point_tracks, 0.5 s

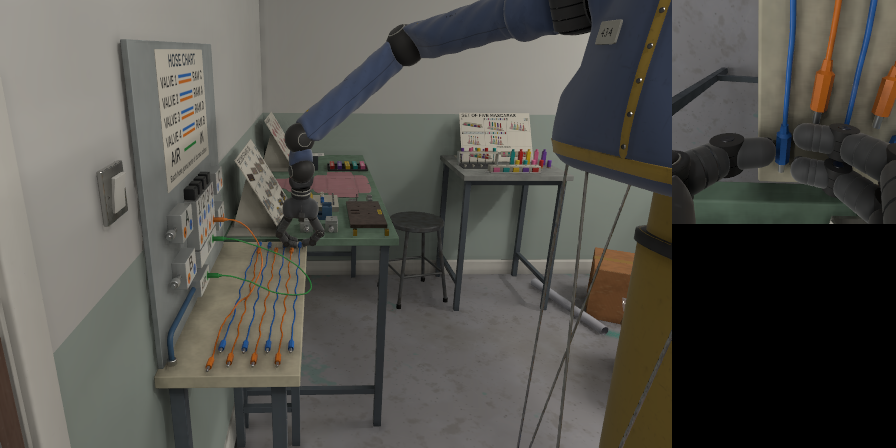R -118 69 1676, -5 88 48, -100 -3 -6, 12, tips 0 -18 158, 15 16 159, -15 17 160. Base. Camera 606, 1 -95 -32
0: (299.4, 211.3, 1.619)
1: (303.6, 244.2, 1.677)
2: (293.7, 244.0, 1.675)
3: (0.000, -0.018, 0.158)
4: (0.015, 0.016, 0.159)
5: (-0.015, 0.017, 0.160)
base: (0.000, 0.000, 0.000)

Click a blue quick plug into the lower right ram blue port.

0: (299.1, 210.4, 1.619)
1: (303.5, 243.4, 1.677)
2: (293.4, 243.1, 1.676)
4: (0.015, 0.017, 0.160)
